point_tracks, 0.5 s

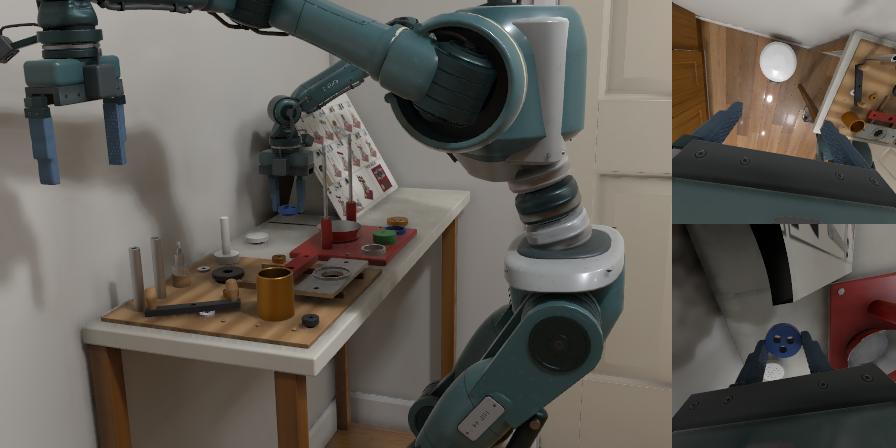R -104 -39 1675, 3 96 27, 95 6 -29, 47. L -292 -70 892, 3 97 26, 36 -25 90, 110. Base. Camera 455, -3 -97 -26
0: (285.0, 150.8, 1.643)
1: (273.2, 204.2, 1.684)
2: (301.7, 205.7, 1.665)
10: (71.9, 57.5, 0.861)
11: (118.3, 153.2, 0.950)
12: (45.2, 173.5, 0.834)
base: (0.000, 0.000, 0.000)

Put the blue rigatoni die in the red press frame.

0: (313.9, 124.5, 1.557)
1: (302.6, 182.4, 1.590)
2: (329.8, 181.8, 1.587)
10: (72.0, 57.5, 0.861)
11: (118.4, 153.2, 0.950)
12: (45.3, 173.5, 0.833)
